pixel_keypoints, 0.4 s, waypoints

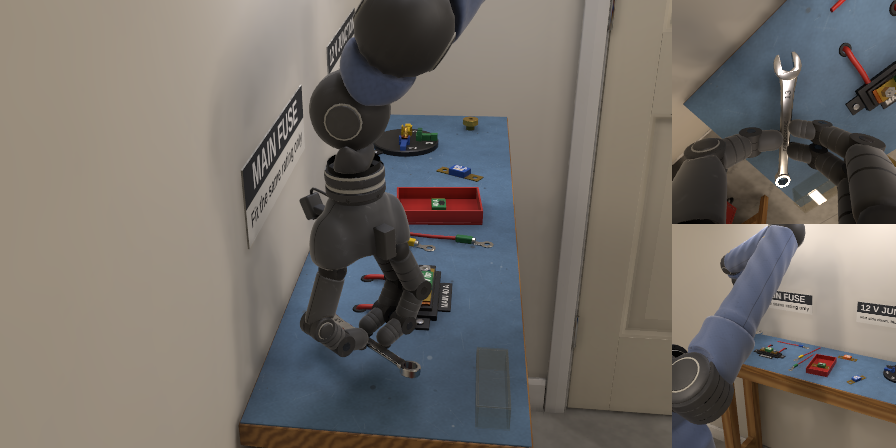R 34 128 886, 8 89 44, 79 -32 52, 5, tips 0 -13 159, 15 14 161, -15 14 162. Camera 550, -3 -90 -44

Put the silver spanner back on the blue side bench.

R532572502531722500537706504t500517486i500481487m500481488
